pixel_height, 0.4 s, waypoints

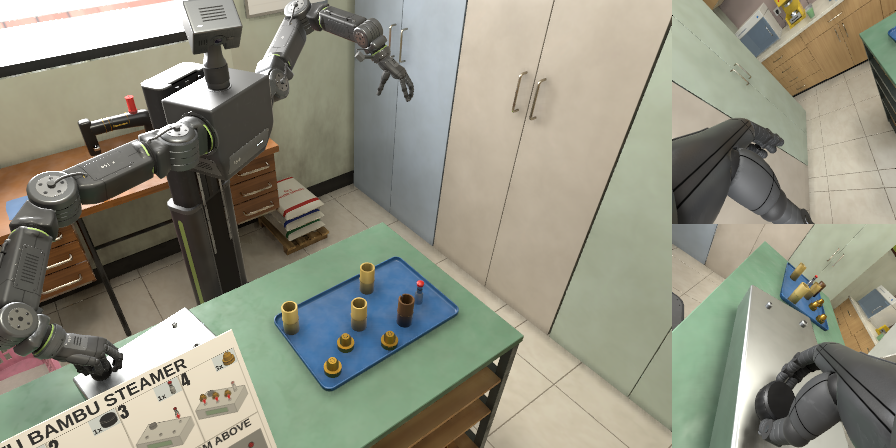R -495 836 598, 0 100 0, 96 0 27, 40, tips 13 13 104, 20 66 105, 5 66 105, -8 34 55, -18 33 50. L 170 634 1458, 0 100 0, -89 0 45, 81, tips 13 10 103, 18 -89 104, 3 -90 105, -11 -90 102, -24 -88 86. Base. Camera 929, -1 62 79, 100 2 0

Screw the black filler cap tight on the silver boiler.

R100367093500536500494t500499500i500495500m500492500r500500500l500500499 L392094296 B500500500
